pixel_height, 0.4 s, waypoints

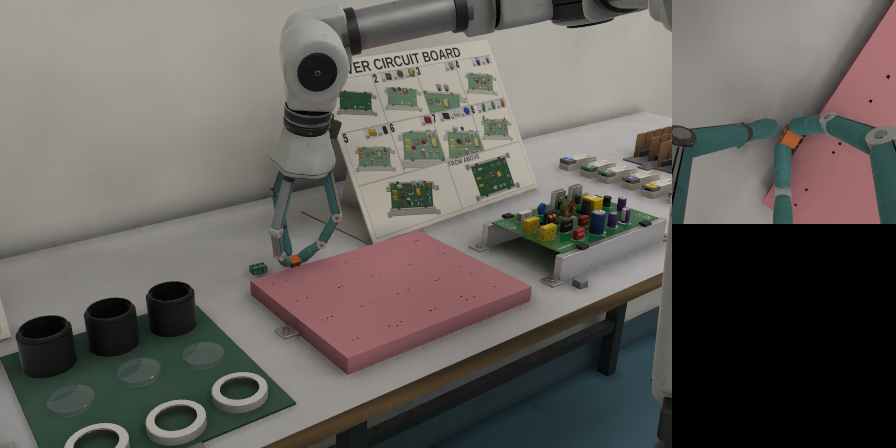R -64 427 911, -13 97 19, 55 23 -81, 12, tips 0 -12 200, 11 5 199, -11 5 199. Base. Camera 457, 0 38 92, 100 0 0

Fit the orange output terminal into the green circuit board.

R293255032466500477488i482499494m518499494 B501500500
